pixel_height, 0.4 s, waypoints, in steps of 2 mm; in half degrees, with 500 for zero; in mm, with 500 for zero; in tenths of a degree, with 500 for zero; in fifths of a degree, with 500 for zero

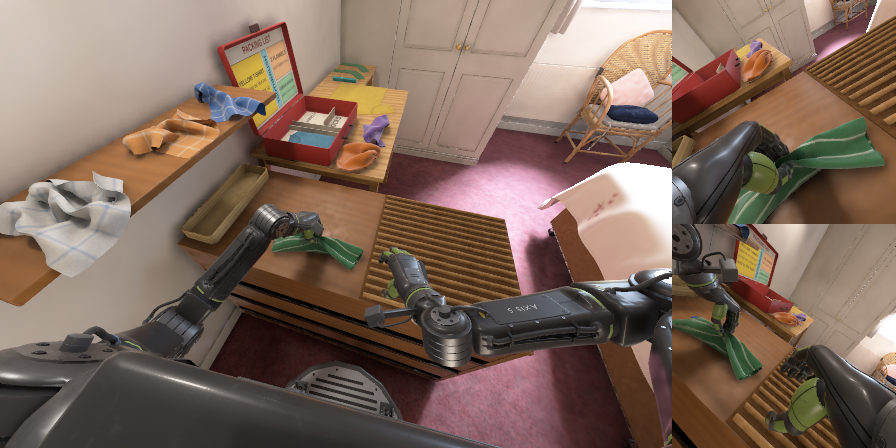R 118 498 253, -17 92 35, 5 -34 94, 60, tips 15 9 124, 21 84 125, 4 84 125, -13 85 122, -28 87 109. L -63 570 416, 19 98 -4, -31 2 -95, 0, tips 16 -43 122, 21 -57 125, 4 -57 124, -12 -69 121, -28 -56 109. Base. Head 12 50. Camera 1314, 0 77 64, 100 0 0

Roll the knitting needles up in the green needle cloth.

R384275408t500500500i500500500m500500500r500500500 L315236376t501492497i499507498m500502499r500501500l500500500 B500500500 E499500
